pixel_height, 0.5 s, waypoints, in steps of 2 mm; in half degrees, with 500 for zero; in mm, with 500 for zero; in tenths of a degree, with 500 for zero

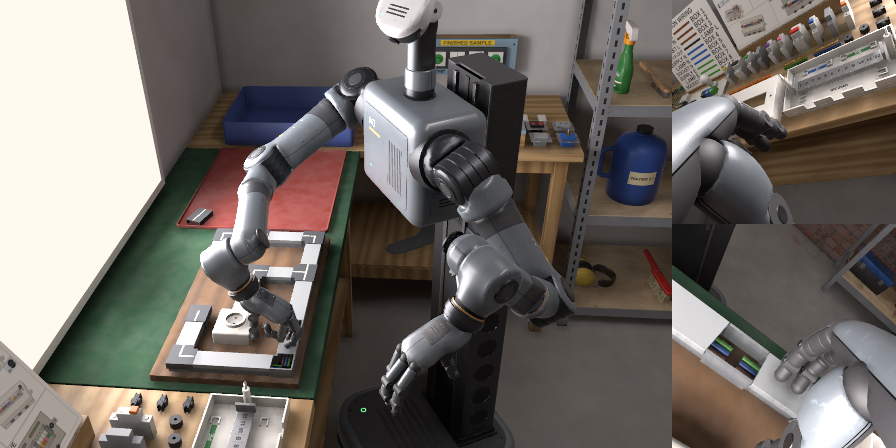R -172 975 1084, -13 99 2, 98 13 -11, 55, tips 16 12 124, 27 83 125, 6 83 125, -13 40 66. L 109 816 785, 0 100 0, 93 0 36, 96, tips 17 13 122, 29 -106 123, 6 -107 125, -18 -107 121. Base. Camera 1839, -2 54 84, 100 4 0

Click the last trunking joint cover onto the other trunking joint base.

R271333435500500501498t500500500i500499500m500499500r500500499 L420381512500500501500 B500500500
